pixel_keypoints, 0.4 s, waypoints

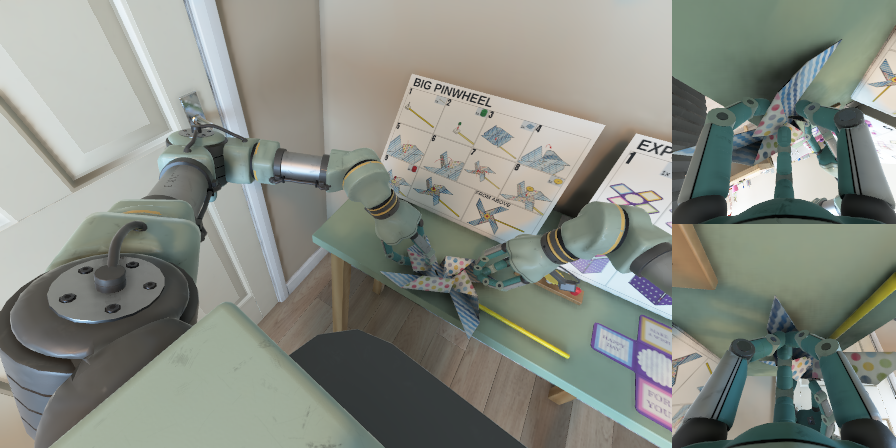R 320 106 648, -41 41 81, -81 24 -53, 0, tips 0 -5 146, 5 5 146, -6 5 148. L 182 66 645, 57 64 51, 40 -76 51, 33, tips 0 24 147, 22 -12 147, -21 -12 146. Base. Camera 579, 0 -66 -75

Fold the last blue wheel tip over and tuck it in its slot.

R697546504648570506641575500t500513492i486491490m519488487 L592475474593531498587553494t500500500i497501499m501500501 B500500500
